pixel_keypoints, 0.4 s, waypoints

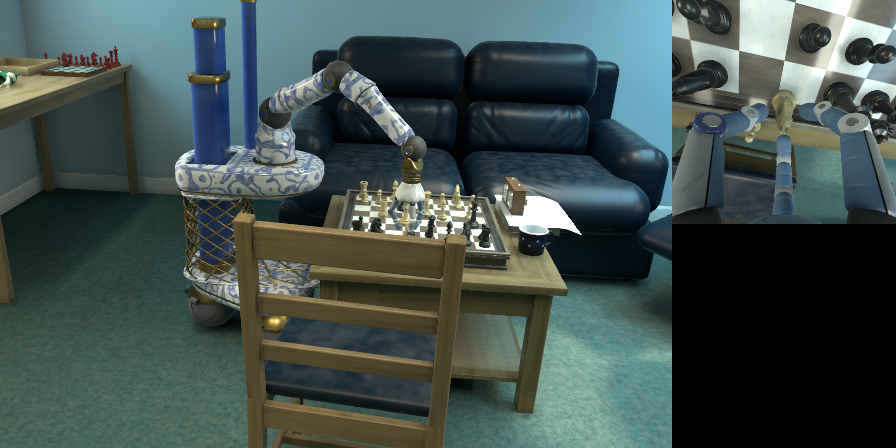R 222 9 1991, -3 93 37, 91 18 -36, 40, tips 0 -28 146, 24 14 147, -24 14 146. Base. Camera 839, 3 -93 -36

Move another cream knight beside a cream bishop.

R572461506562513504577517506t500505500i495497500m504498500 B500500500
